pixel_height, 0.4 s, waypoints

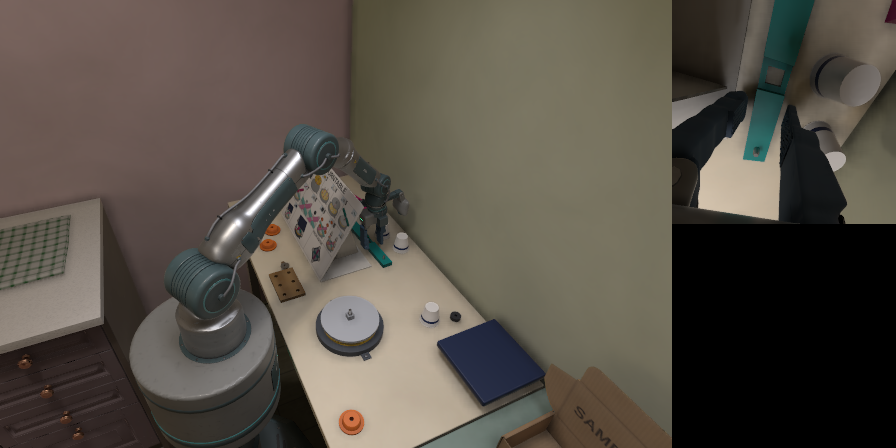R 153 984 1189, 10 99 5, 89 -11 44, 45. Base. Camera 1022, 0 61 79, 100 0 0

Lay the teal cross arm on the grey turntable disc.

R377241031 B500500500
